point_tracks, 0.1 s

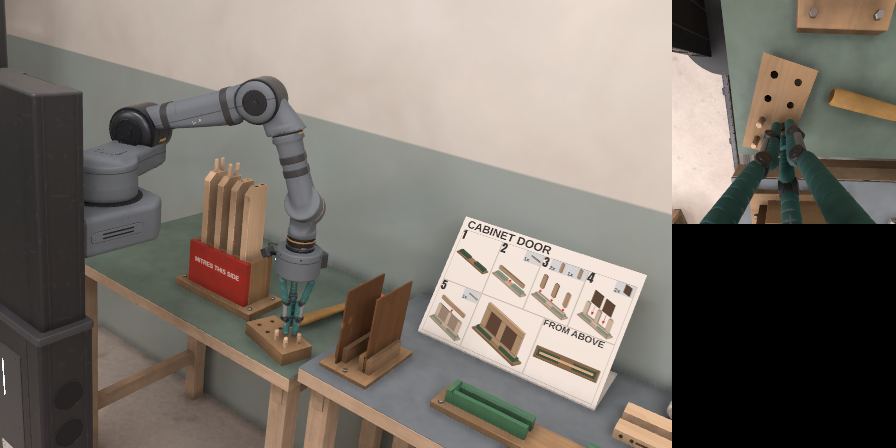R -104 236 1454, -13 93 34, -13 -36 92, 8. Base. Camera 1503, 12 -93 -34
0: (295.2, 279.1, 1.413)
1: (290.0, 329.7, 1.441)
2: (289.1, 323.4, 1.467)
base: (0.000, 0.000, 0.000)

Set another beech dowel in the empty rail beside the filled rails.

0: (295.2, 279.1, 1.413)
1: (289.8, 328.8, 1.445)
2: (289.2, 324.3, 1.464)
